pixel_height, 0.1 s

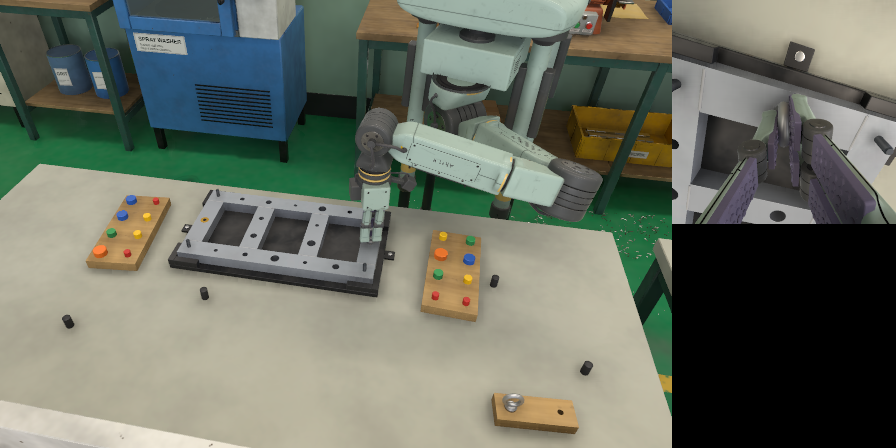R 78 741 830, 0 100 0, 10 0 -99, 7. Base. Camera 806, 0 66 76, 100 -1 0

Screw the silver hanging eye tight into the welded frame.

R369231065500492500535 B500500500
